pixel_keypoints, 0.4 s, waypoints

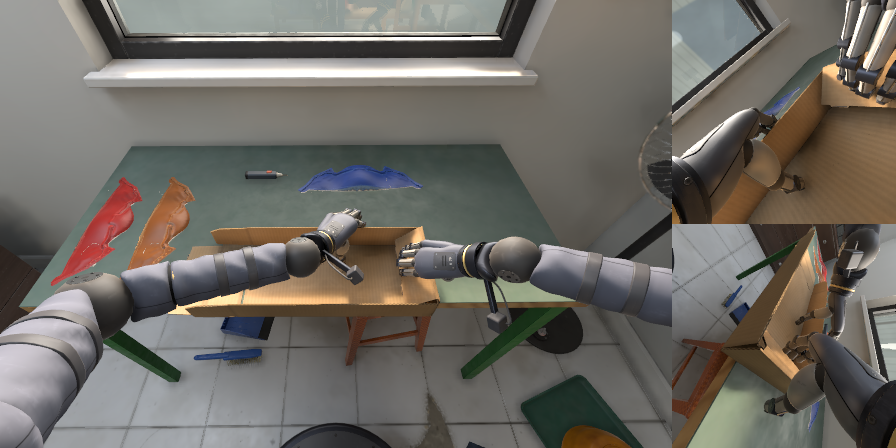R 200 105 683, 10 20 97, -99 -5 11, 79, tips 15 0 125, 21 95 125, 4 93 126, -12 94 122, -28 95 107. L 38 42 755, 21 33 92, -48 86 -20, 89, tips 16 2 124, 21 -101 126, 4 -102 126, -13 -103 122, -27 -101 104. Base. Head 0 50. Camera 1422, 0 -64 -77

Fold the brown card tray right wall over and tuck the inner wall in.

R601554562606556560566553549t500501499i500497501m500500499r500500500l500500500 L504506514503558513524498512t502503499i500498499m500501500r500499500l500499499 B500500500
